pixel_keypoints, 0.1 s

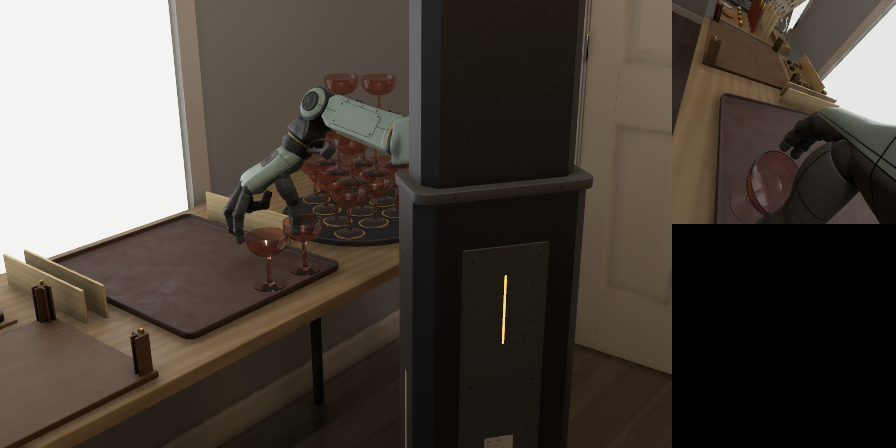R -135 13 1695, 3 94 35, -98 10 -19, 91, tips 20 2 149, 31 111 150, 8 111 150, -13 49 79. Camera 1509, -3 -94 -35

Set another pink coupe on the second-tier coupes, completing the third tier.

R428426501457509501405517502t500504500i500496500m500495500r500500501
